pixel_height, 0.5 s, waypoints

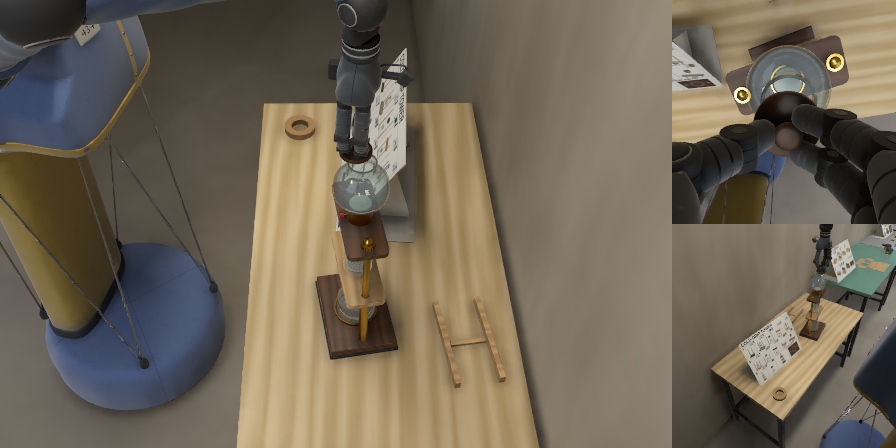R 41 887 968, -1 100 1, -23 1 -97, 10, tips 0 -17 177, 15 15 178, -15 15 179. Base. Camera 1421, 0 75 66, 100 -1 0

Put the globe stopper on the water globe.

R363143522500500501490t500509496i500495498m500492497 B500500500
